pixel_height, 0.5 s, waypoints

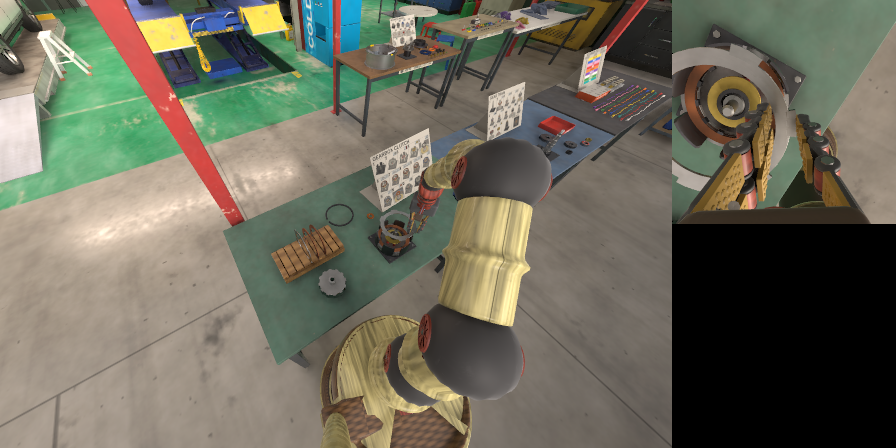R 330 765 537, 6 100 1, 90 -5 -44, 22. Base. Camera 935, 0 81 59, 100 0 0

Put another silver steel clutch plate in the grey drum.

R410235110499504505478 B500500500
